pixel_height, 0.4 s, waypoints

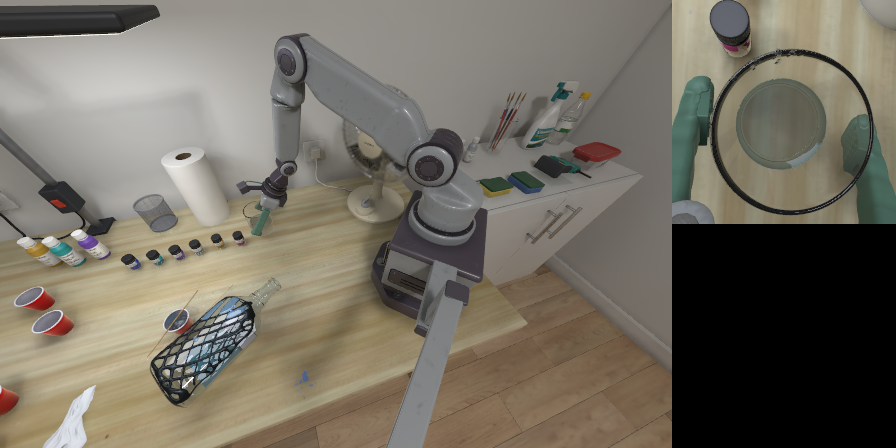R -246 496 510, -53 85 -8, -15 -1 99, 100. Camera 548, 0 71 70, 100 0 0

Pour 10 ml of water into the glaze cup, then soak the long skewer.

R258211080
